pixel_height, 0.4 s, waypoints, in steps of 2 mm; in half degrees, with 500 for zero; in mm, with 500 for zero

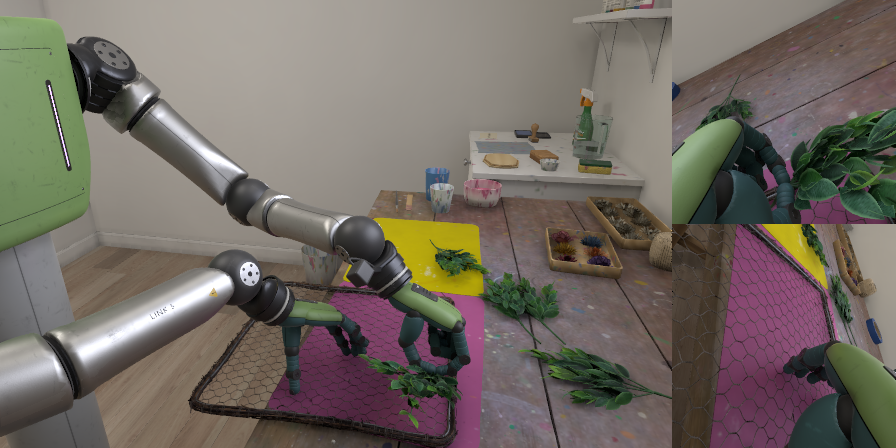R -30 474 584, 23 96 -18, 71 -5 70, 96, tips 15 -13 123, 20 101 125, 4 106 125, -13 107 122, -28 104 102. L 134 446 521, 4 96 -27, -97 10 22, 0, tips 19 -38 107, 20 -51 108, 7 -44 65, -10 -42 58, -22 -41 53. Camera 1293, -1 37 93, 100 2 0

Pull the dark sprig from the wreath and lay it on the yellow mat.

R322369405499500502490t502509503i503490502m500500500 L433359441500500500500t501489494i502511492m500500500r500500500l501501500
